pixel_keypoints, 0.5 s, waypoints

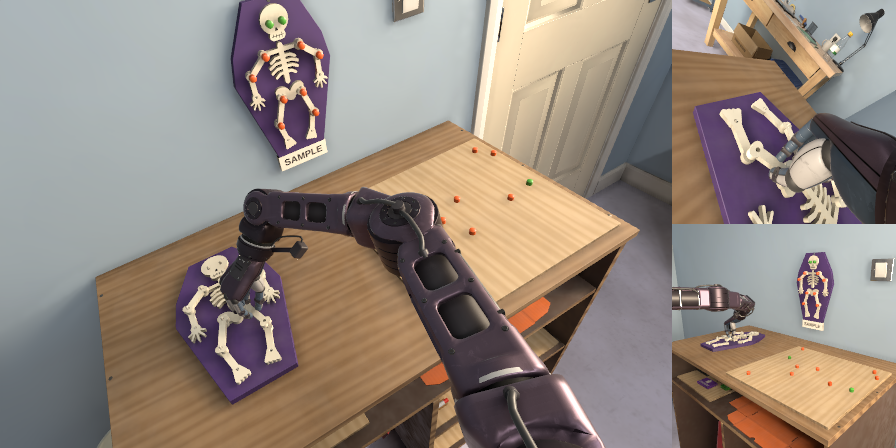R -154 160 722, 11 73 67, -69 54 -48, 2, tips 12 28 104, 13 49 106, 6 37 59, -8 35 53, -18 34 48. Base. Camera 640, -13 -71 -69

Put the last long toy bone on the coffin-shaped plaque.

R400569509421626506414635509t500504499i500496499m500500500r500499500l501499500 B500500500
